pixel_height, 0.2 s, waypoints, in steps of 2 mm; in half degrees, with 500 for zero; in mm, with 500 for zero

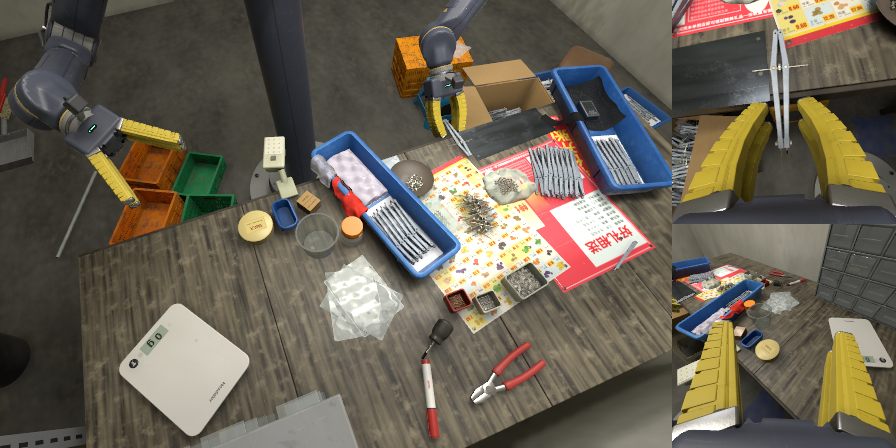R -335 527 371, 83 33 -45, -51 11 -85, 110. L 315 775 682, 23 71 -67, -95 0 -33, 35. Camera 1481, -1 89 45, 100 1 0

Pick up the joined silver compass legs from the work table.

L448132353500500500465
